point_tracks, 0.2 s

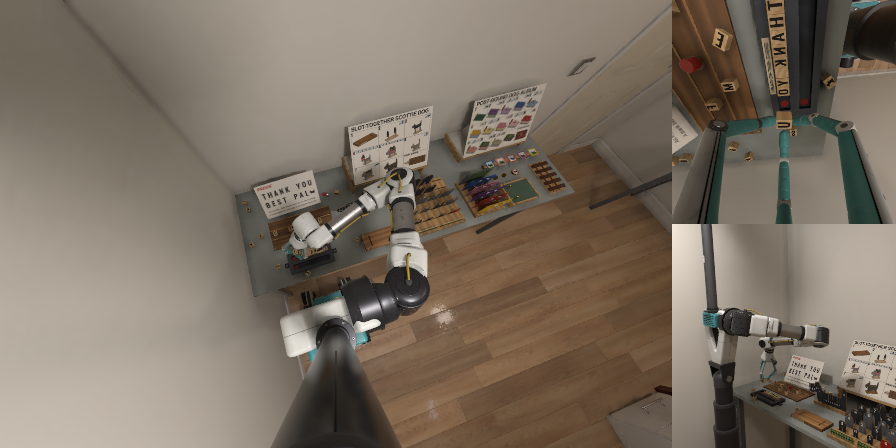R -195 131 1059, -30 44 85, -27 82 -51, 20, tips 0 -19 199, 16 10 199, -10 6 197. Base. Camera 1144, 0 -36 -93
0: (297.4, 241.7, 0.957)
1: (294.8, 247.3, 1.069)
2: (291.7, 254.9, 1.049)
3: (0.000, -0.019, 0.199)
4: (0.016, 0.010, 0.199)
5: (-0.010, 0.006, 0.197)
base: (0.000, 0.000, 0.000)

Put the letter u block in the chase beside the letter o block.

0: (298.3, 245.9, 0.999)
1: (294.2, 252.3, 1.106)
2: (292.8, 257.0, 1.093)
3: (0.000, -0.015, 0.197)
4: (0.012, 0.004, 0.197)
